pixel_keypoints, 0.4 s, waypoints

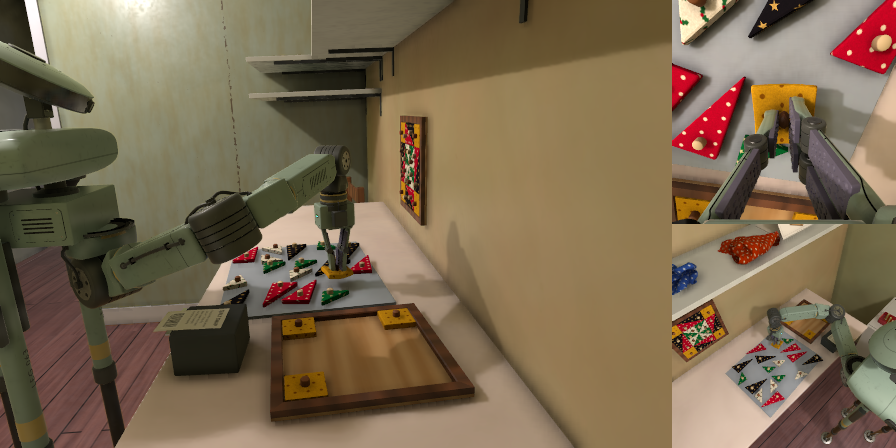R 1 93 1075, 4 97 25, 95 -12 30, 10. Base. Camera 426, -4 -97 -25

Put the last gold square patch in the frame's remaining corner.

R505478440504555442512553440 B499500500
